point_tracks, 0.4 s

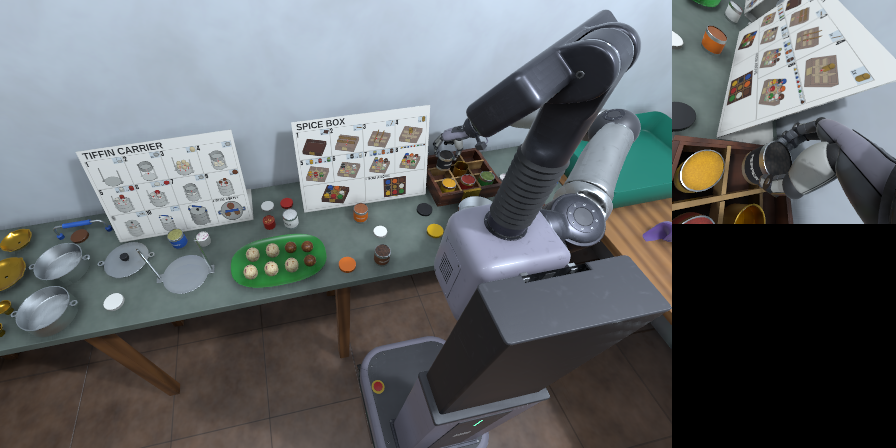R 358 -223 1169, 3 62 78, -88 -36 31, 40, tips 12 13 104, 20 65 105, 5 65 105, -8 35 47. Base. Camera 916, -2 -62 -78
0: (453.9, 123.1, 1.075)
1: (454.4, 156.9, 1.160)
2: (436.5, 151.4, 1.179)
3: (0.012, 0.013, 0.104)
4: (0.020, 0.065, 0.105)
5: (0.005, 0.065, 0.105)
6: (-0.008, 0.035, 0.047)
base: (0.000, 0.000, 0.000)

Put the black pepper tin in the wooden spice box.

0: (450.6, 134.5, 1.109)
1: (449.3, 166.1, 1.195)
2: (436.2, 162.1, 1.209)
3: (0.013, 0.028, 0.101)
4: (0.019, 0.058, 0.104)
5: (0.005, 0.058, 0.103)
6: (-0.008, 0.036, 0.047)
